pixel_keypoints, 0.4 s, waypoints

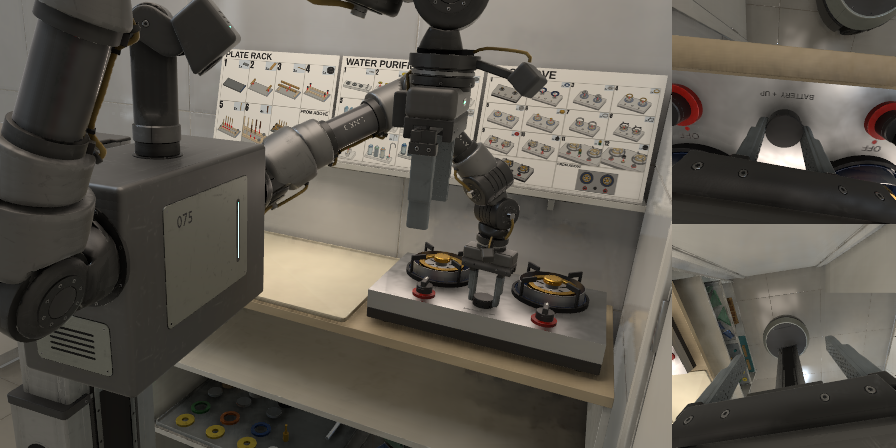R 100 -23 597, -5 95 30, -33 27 -90, 110. L 339 169 1283, -5 95 31, -83 -21 51, 46. Base. Camera 631, 5 -95 -30

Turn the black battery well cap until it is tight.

R604294501 L653535500630601503662615498 B500500500
